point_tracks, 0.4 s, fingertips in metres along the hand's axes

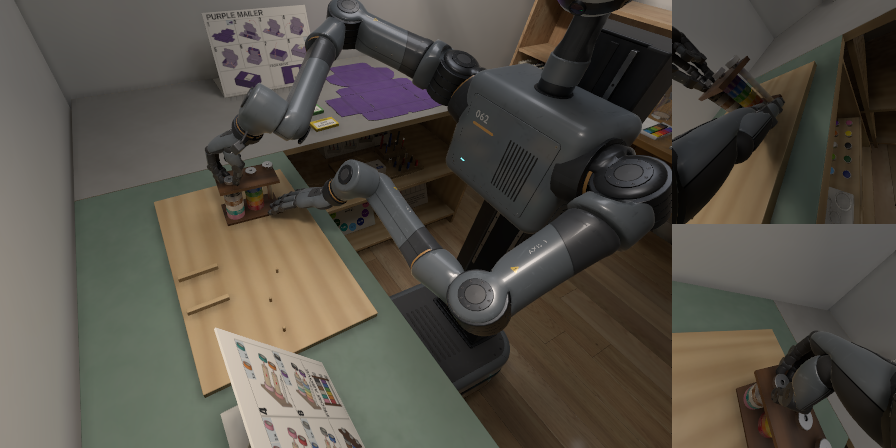R -252 -109 822, -5 71 70, -91 -32 26, 17, tips 16 29 123, 25 63 125, 6 62 124, -13 42 56. L -67 -10 928, -11 68 72, 93 32 -16, 28, tips 58 -103 74, 33 -143 96, 6 -153 101, -22 -144 97. Base. Camera 660, 5 -70 -71
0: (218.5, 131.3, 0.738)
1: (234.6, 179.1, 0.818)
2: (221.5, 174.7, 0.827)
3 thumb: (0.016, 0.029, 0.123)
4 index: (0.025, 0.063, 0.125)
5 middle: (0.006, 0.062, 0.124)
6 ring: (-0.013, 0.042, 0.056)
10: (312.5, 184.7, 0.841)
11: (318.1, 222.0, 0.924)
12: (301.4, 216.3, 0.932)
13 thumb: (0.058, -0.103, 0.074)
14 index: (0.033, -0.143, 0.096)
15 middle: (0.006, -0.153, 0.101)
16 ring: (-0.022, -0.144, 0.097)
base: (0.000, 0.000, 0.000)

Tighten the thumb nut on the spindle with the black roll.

0: (217.8, 131.7, 0.739)
1: (227.7, 179.8, 0.817)
2: (226.7, 174.2, 0.831)
3 thumb: (0.018, 0.042, 0.120)
4 index: (0.024, 0.056, 0.122)
5 middle: (0.006, 0.057, 0.122)
10: (310.4, 188.1, 0.849)
11: (316.2, 224.4, 0.931)
12: (304.8, 221.0, 0.938)
13 thumb: (0.059, -0.103, 0.074)
14 index: (0.033, -0.144, 0.096)
15 middle: (0.004, -0.135, 0.116)
